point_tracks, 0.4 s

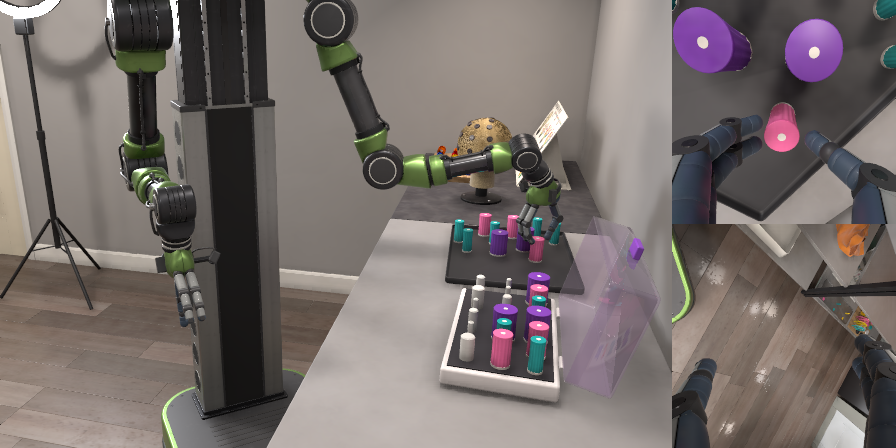R -301 191 1288, 21 97 -14, 37 -21 -91, 126, tips 0 -75 146, 12 74 147, -12 74 147. L 525 31 1628, 0 95 32, 94 -10 32, 40, tips 0 29 145, 12 -28 146, -12 -28 147. Base. Camera 636, 0 -94 -33
0: (177.8, 259.3, 1.304)
1: (182.9, 319.0, 1.354)
2: (194.1, 313.7, 1.222)
3: (0.000, -0.075, 0.146)
4: (0.012, 0.074, 0.147)
5: (-0.012, 0.074, 0.147)
10: (542.9, 190.2, 1.589)
11: (547.3, 233.6, 1.637)
12: (528.0, 236.1, 1.618)
13: (0.000, 0.029, 0.145)
14: (0.012, -0.028, 0.146)
15: (-0.012, -0.028, 0.147)
base: (0.000, 0.000, 0.000)

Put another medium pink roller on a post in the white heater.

0: (177.7, 259.4, 1.304)
1: (182.9, 319.0, 1.354)
2: (194.0, 313.7, 1.222)
10: (542.2, 193.2, 1.592)
11: (546.7, 236.4, 1.640)
12: (527.4, 239.0, 1.621)
13: (0.000, 0.028, 0.145)
14: (0.012, -0.027, 0.146)
15: (-0.012, -0.028, 0.146)
